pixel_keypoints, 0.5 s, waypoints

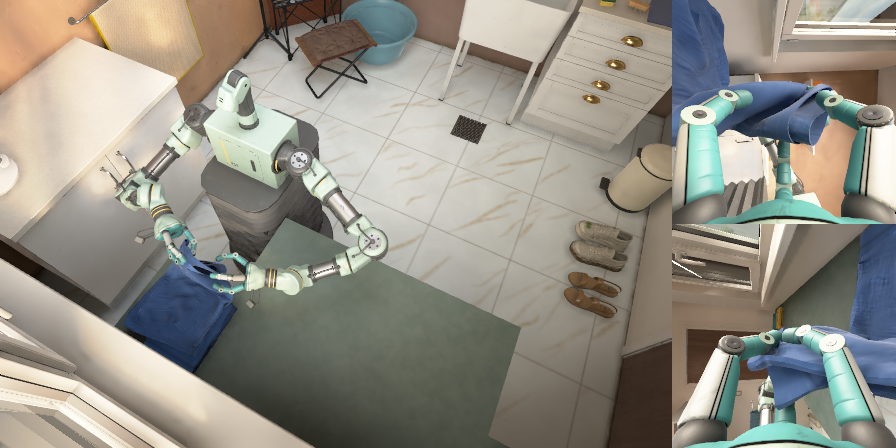R -448 105 1238, 52 82 -24, 19 16 97, 4, tips 0 -11 145, 10 1 143, -5 8 142. L -370 154 1299, -99 -10 -11, 11 2 -99, 80, tips 0 48 146, 42 -24 147, -41 -24 146. Base. Camera 2183, 0 -49 -87

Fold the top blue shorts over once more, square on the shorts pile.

R333502500346550493354551507t500524484i471488477m524481477 L419578498378576501383571494t500496501i496502500m504502500 B500500500
